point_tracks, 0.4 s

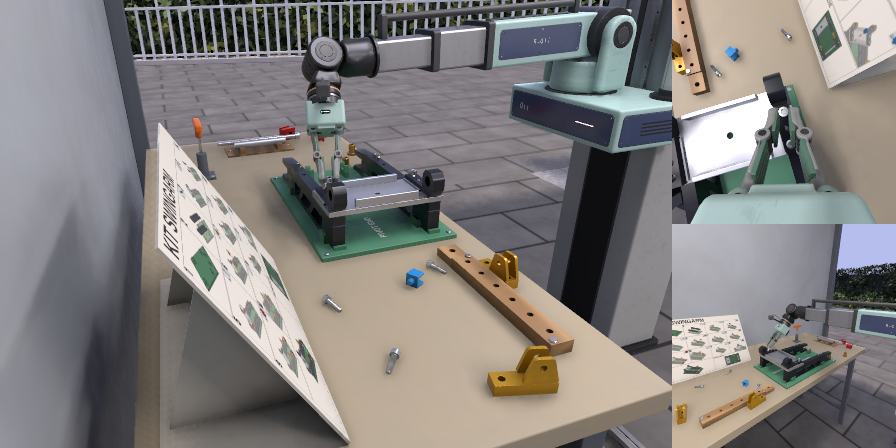R -14 -92 911, 6 97 -23, -100 5 -4, 12. Base. Camera 1237, -3 -90 -43
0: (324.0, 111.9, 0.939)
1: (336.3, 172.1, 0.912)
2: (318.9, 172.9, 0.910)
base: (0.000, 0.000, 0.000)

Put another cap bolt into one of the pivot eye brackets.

0: (324.1, 114.1, 0.937)
1: (333.2, 174.7, 0.910)
2: (322.2, 175.2, 0.909)
